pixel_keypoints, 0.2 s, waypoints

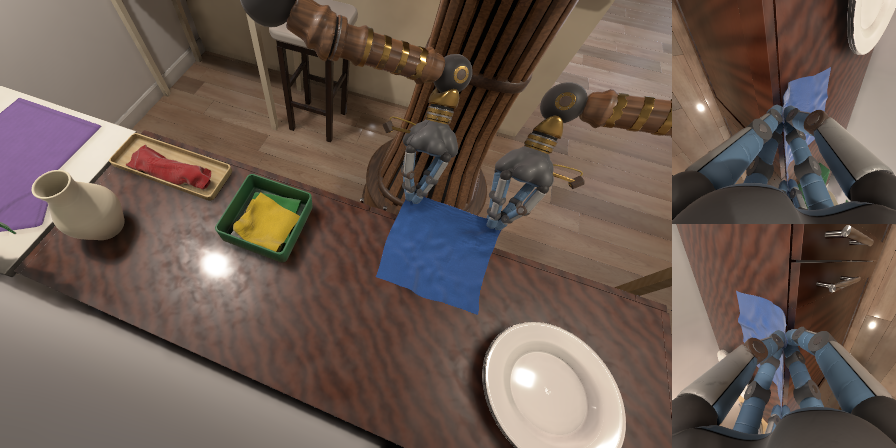R 200 -78 810, -21 90 37, 83 -4 55, 0, tips 0 -9 182, 13 2 181, 2 9 183, -12 -1 184. L 396 -10 778, -30 87 38, 43 48 -76, 2, tips 0 11 182, 12 -1 184, 1 -11 184, -11 1 184. Base. Camera 745, 2 -47 -88

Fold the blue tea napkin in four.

R592383466574453481579452481t500516491i482499490m498479489r522502488 L689426463663495484659490476t500485491i477500488m498522488r523499488 B500500500
